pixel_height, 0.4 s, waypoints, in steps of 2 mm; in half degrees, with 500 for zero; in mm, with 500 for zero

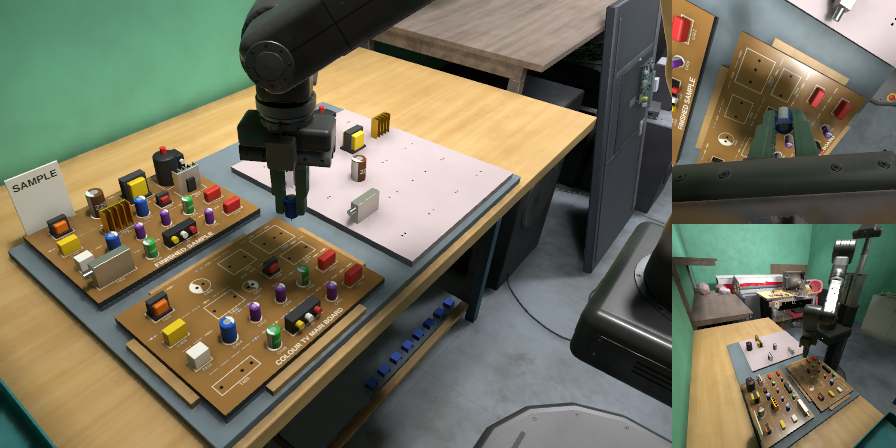R -53 407 582, 0 100 0, 99 0 -15, 16. Camera 1291, 1 60 80, 100 -1 0

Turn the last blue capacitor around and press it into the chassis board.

R248261416500561500484
